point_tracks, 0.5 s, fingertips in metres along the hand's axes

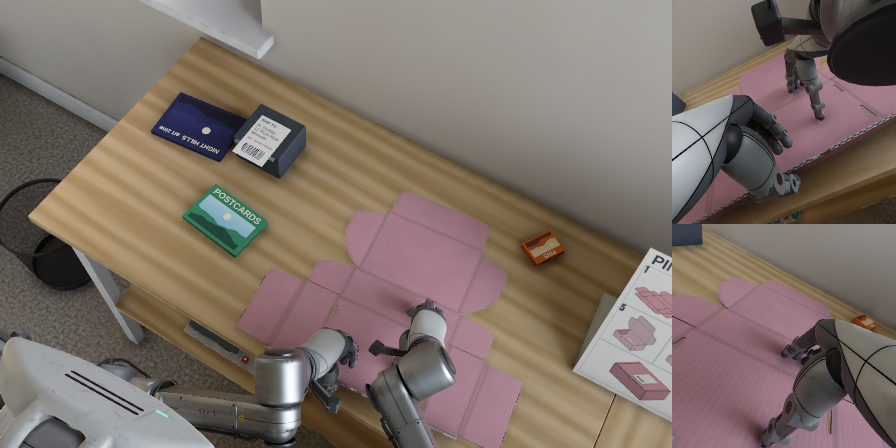R 134 220 1382, -23 38 90, 43 -79 44, 98, tips 9 -6 134, 25 105 137, 7 112 134, -11 109 131. L 9 273 1310, 15 57 81, -47 76 -45, 35, tips 14 -25 134, 25 -76 135, 7 -76 135, -11 -76 132. Base. Camera 1323, 3 -50 -87
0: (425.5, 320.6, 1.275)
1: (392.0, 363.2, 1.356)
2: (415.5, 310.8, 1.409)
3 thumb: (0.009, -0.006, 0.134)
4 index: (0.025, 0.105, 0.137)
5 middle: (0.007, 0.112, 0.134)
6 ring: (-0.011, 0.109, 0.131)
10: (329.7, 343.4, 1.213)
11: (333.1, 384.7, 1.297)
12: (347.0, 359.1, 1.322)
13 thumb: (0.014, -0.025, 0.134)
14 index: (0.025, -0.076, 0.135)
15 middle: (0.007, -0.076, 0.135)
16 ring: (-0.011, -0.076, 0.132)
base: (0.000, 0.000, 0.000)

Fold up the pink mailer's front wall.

0: (440.8, 311.5, 1.266)
1: (405.2, 345.7, 1.353)
2: (420.1, 307.0, 1.391)
3 thumb: (0.012, 0.008, 0.135)
4 index: (0.025, 0.092, 0.136)
5 middle: (0.006, 0.090, 0.135)
6 ring: (-0.011, 0.088, 0.131)
10: (328.7, 343.8, 1.213)
11: (333.1, 383.1, 1.299)
12: (345.0, 361.7, 1.320)
13 thumb: (0.015, -0.025, 0.134)
14 index: (0.025, -0.065, 0.136)
15 middle: (0.007, -0.068, 0.135)
16 ring: (-0.011, -0.064, 0.132)
